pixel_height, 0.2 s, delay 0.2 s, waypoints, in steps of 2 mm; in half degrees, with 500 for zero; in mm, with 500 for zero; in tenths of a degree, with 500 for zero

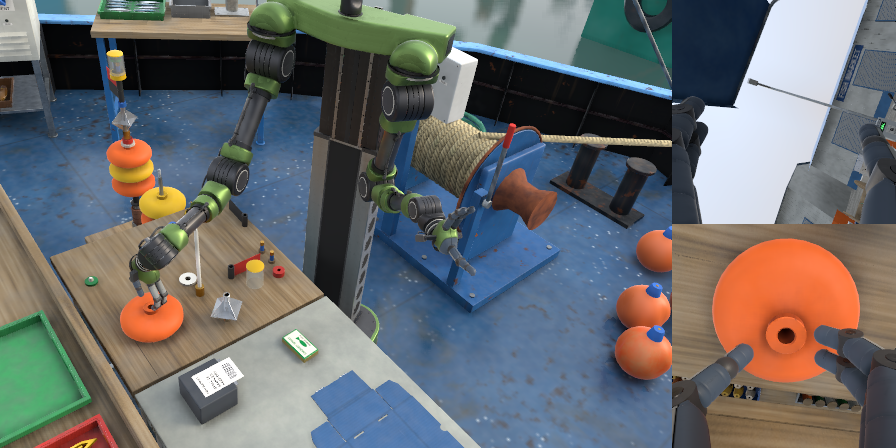R -418 1270 1169, 0 100 0, 82 0 -57, 52, tips 0 -35 145, 12 34 146, -12 34 147. L 411 880 1068, 25 -58 -77, 18 81 -56, 126, tips 0 75 145, 12 -74 147, -12 -74 147. Base. Camera 2178, 6 63 78, 100 -10 0

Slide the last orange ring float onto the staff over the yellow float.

R149302444499499500499t500500500i500500500m500499500 L468240649501501500500 B500500500
